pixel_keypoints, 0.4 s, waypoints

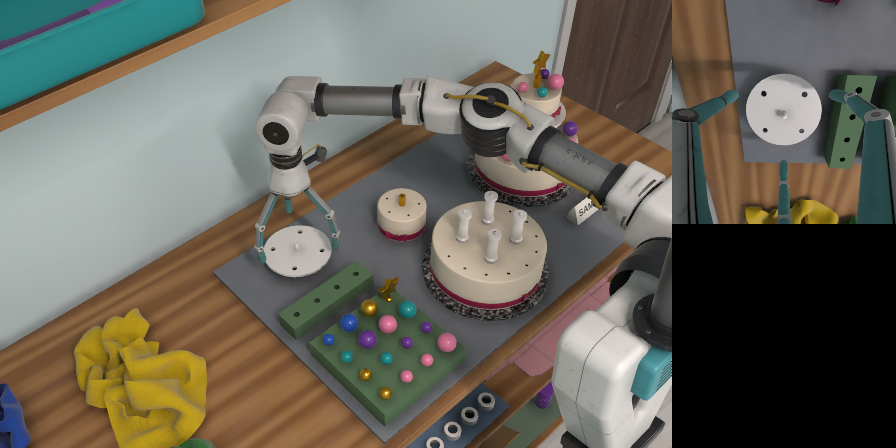R -82 25 1496, 4 70 71, 20 69 -70, 154, tips 0 -83 200, 72 41 200, -72 41 200. Camera 1158, -4 -70 -71

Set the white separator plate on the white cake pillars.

R456473520454492519468585518t500500500i500500500m500500500
